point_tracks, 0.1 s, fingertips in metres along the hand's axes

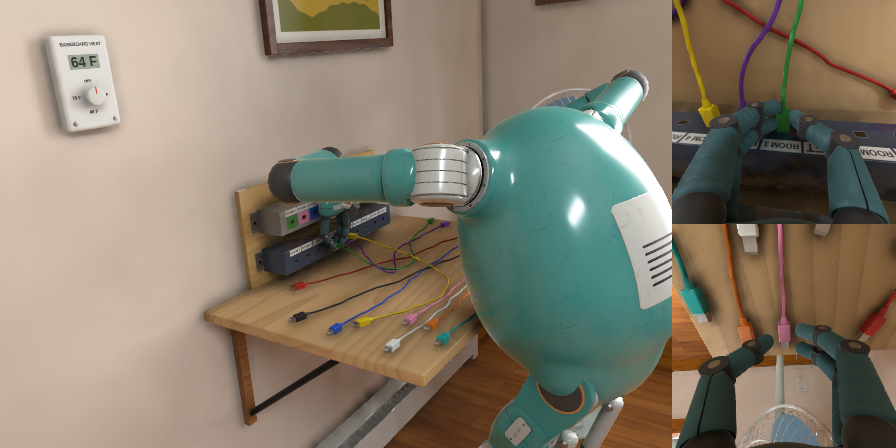R 555 -13 1718, 14 92 38, -80 -12 59, 23, tips 0 -20 145, 12 20 146, -12 21 146. L -2 50 1576, 6 91 41, -63 36 -69, 8, tips 0 13 145, 12 -11 146, -12 -14 147. Base. Camera 553, -9 -96 -27
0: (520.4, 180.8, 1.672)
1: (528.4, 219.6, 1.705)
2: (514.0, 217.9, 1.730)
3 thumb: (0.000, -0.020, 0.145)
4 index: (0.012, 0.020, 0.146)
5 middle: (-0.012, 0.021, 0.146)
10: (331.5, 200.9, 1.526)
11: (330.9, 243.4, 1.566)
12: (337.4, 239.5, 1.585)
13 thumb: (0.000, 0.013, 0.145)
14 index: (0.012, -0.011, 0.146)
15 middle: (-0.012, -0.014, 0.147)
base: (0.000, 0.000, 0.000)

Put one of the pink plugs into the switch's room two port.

0: (520.4, 187.5, 1.676)
1: (527.2, 225.9, 1.711)
2: (515.2, 224.4, 1.732)
3 thumb: (0.000, -0.017, 0.145)
4 index: (0.012, 0.017, 0.146)
5 middle: (-0.012, 0.018, 0.146)
10: (331.6, 200.8, 1.526)
11: (331.9, 242.8, 1.569)
12: (336.6, 240.0, 1.582)
13 thumb: (0.000, -0.003, 0.138)
14 index: (0.012, 0.000, 0.141)
15 middle: (-0.012, -0.001, 0.142)
